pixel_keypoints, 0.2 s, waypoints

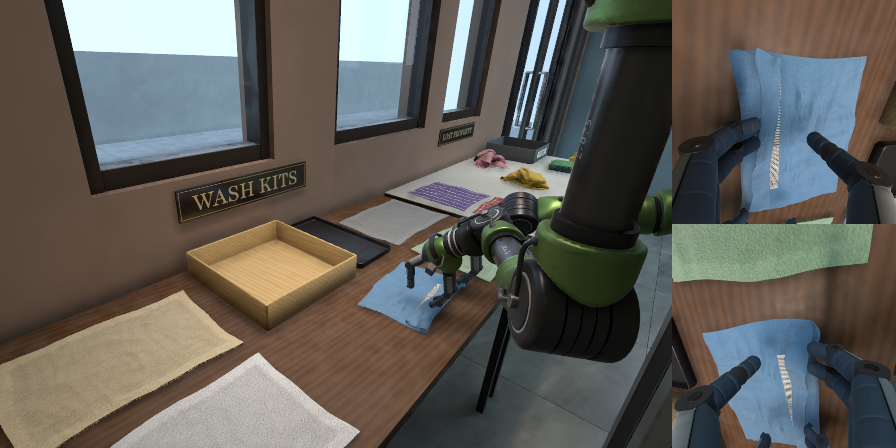R 302 121 976, -23 81 54, 73 52 -45, 50, tips 0 -34 145, 12 33 146, -12 33 146. L 209 161 887, -24 81 53, -75 -51 43, 50, tips 0 34 145, 12 -33 147, -12 -33 146. Base. Camera 546, 4 -91 -41

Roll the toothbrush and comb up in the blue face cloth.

R633516504601558505626583502t500500500i500500500m500500500 L605545506572588507599616504t500501500i500500500m500500500
